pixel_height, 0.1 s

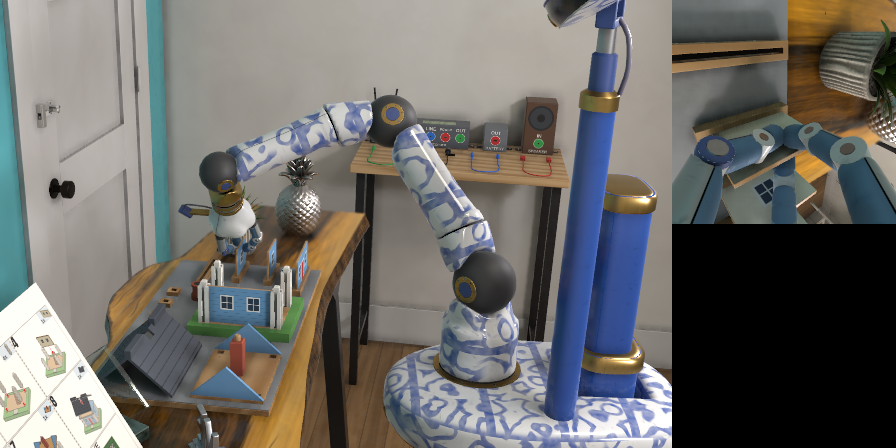R -177 680 1737, 8 80 60, 58 -52 62, 2, tips 0 -8 147, 6 3 146, -10 6 147. Base. Camera 753, 1 34 94, 100 -3 0

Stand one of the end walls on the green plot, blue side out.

R238242080500500500498t500510494i485492491m516490490 B500500500
